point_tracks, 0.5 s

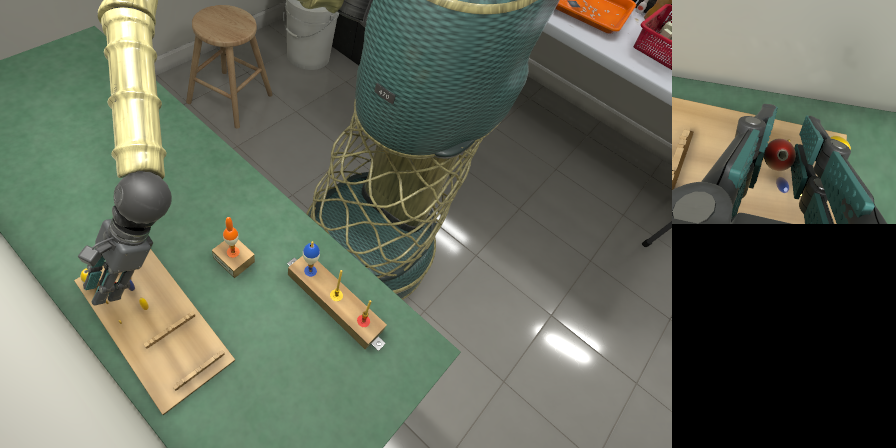R -439 120 867, -52 71 47, -61 -70 37, 26. Base. Camera 1735, 13 -55 -82
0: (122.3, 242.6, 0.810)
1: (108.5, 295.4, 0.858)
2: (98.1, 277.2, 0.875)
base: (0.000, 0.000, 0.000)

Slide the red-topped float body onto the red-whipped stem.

0: (178.3, 231.3, 0.783)
1: (165.3, 288.9, 0.830)
2: (151.4, 274.1, 0.843)
